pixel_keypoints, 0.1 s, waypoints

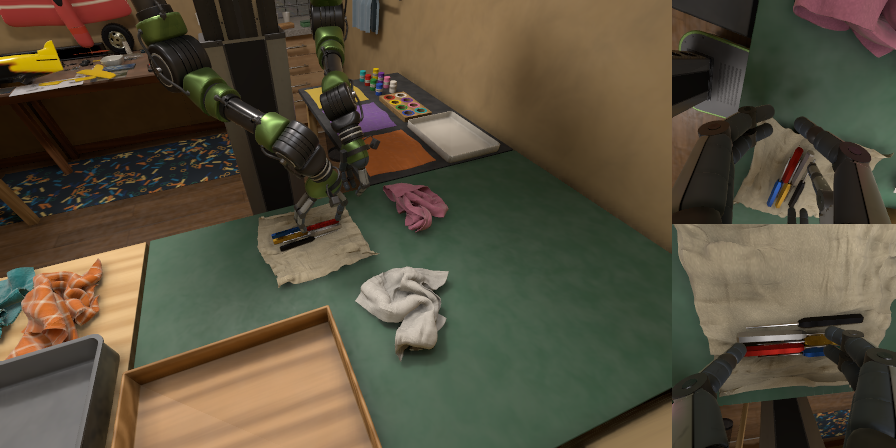R -40 -10 797, -9 75 65, -89 23 -39, 87, tips 0 -52 146, 12 52 146, -12 52 147. L 53 -104 873, 4 72 70, 54 57 -62, 22, tips 0 20 145, 12 -19 147, -12 -19 146. Base. Camera 600, -4 -71 -70

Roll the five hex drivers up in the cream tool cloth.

R475441486491486494460509485t500503500i500496500m500497500 L517390500523451496512438503t500500500i500499500m500499500 B500500500
